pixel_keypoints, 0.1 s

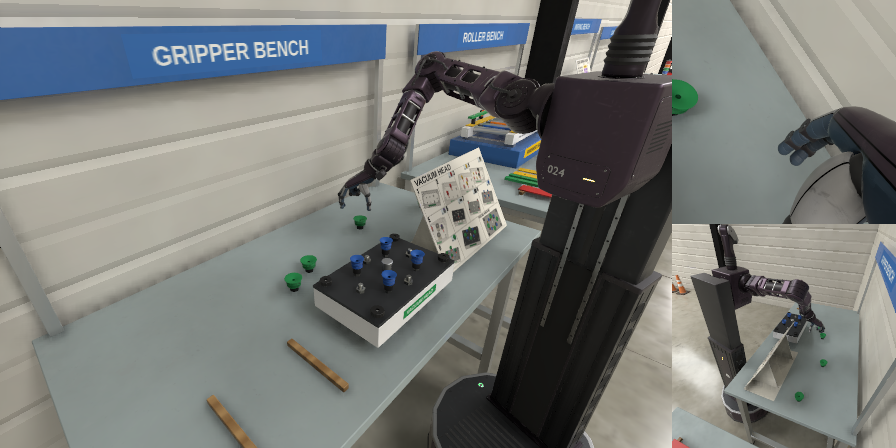R 60 -55 1081, 3 88 47, -94 -13 31, 69, tips 12 -2 105, 20 80 106, 5 80 106, -8 34 56, -18 33 50. Base. Camera 635, -3 -88 -47

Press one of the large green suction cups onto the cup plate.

R519414532532472525507464535t500500500i500500500m500500500r500500500l500499500 B500500500
